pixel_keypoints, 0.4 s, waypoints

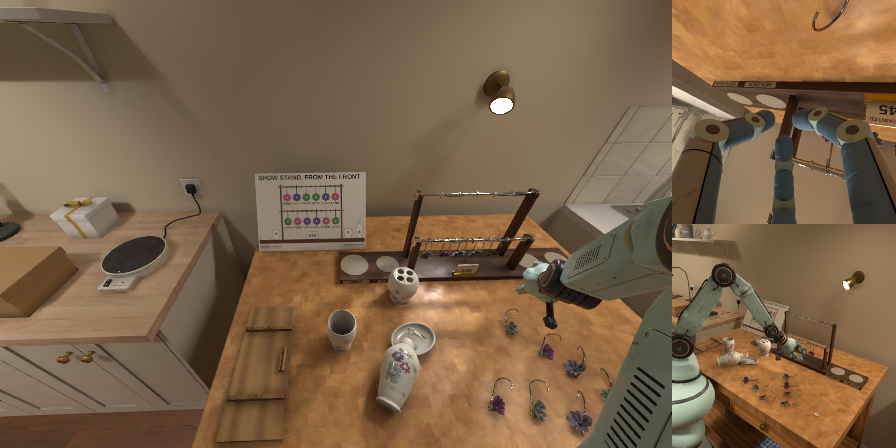R 554 165 687, 43 21 88, -73 -50 47, 20, tips 0 -18 147, 16 9 146, -16 9 147. Base. Camera 684, 0 -79 -61

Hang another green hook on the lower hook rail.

R732589495708616492694600490i500500500m500500500 B500500500
